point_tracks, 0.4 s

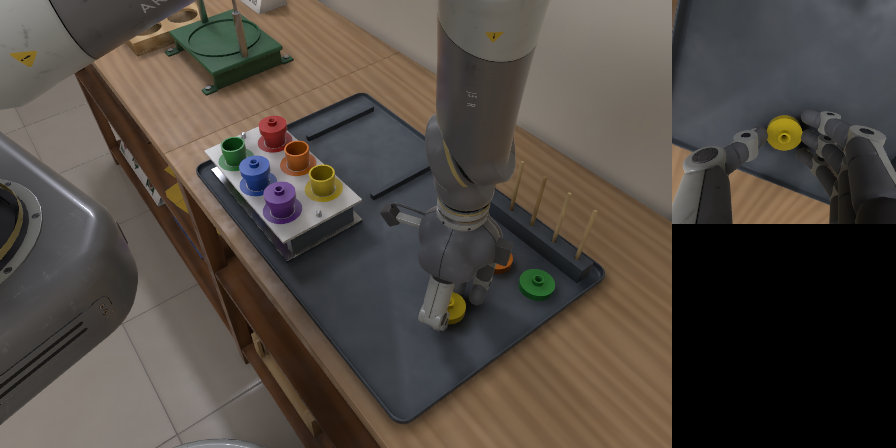R 160 108 788, 6 69 73, 51 -65 57, 44, tips 0 -34 176, 30 31 178, 0 33 178, -30 30 178. Camera 690, -6 -68 -73
0: (456.2, 243.7, 0.701)
1: (439.0, 316.6, 0.770)
2: (456.8, 283.5, 0.806)
3: (0.000, -0.034, 0.176)
4: (0.030, 0.031, 0.178)
5: (0.000, 0.033, 0.178)
6: (-0.030, 0.030, 0.178)

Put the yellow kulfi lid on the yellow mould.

0: (415.9, 188.5, 0.708)
1: (405.3, 261.8, 0.781)
2: (419.4, 238.1, 0.810)
3: (0.000, -0.031, 0.175)
4: (0.030, 0.030, 0.178)
5: (0.000, 0.029, 0.177)
6: (-0.030, 0.029, 0.177)
